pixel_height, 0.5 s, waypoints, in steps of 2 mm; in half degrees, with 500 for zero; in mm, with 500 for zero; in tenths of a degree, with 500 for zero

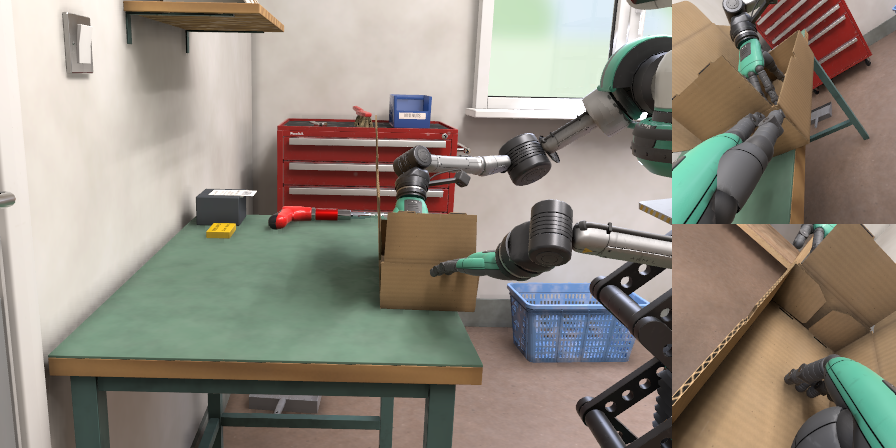R 162 358 1185, -3 100 -3, -6 -4 -100, 96, tips 15 -13 123, 21 106 124, 3 107 125, -12 107 122, -28 105 102. L 228 342 896, -9 97 23, 31 25 -92, 30, tips 55 -104 74, 28 -145 94, 4 -153 103, -17 -145 97, -40 -122 85. Base. Camera 1152, 0 22 97, 100 -2 0

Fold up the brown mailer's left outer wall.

R416272393501499499500t502503501i500500500m502501500r500499500l500500500 L518336397509485503499t500500500i498502503m500499499r500500500l500500501
